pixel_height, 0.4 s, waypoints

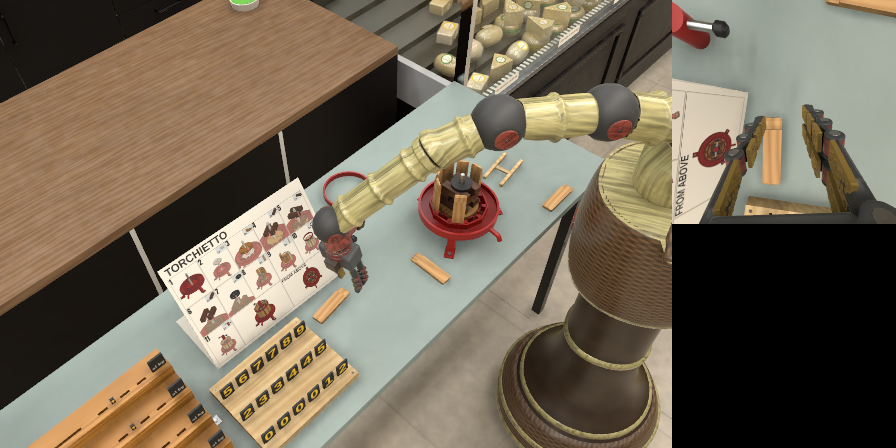R -36 1336 952, 12 98 18, 82 0 -57, 48. Base. Camera 1415, -4 76 65, 100 5 0

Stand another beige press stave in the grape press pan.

R334284071480507515500 B500500500
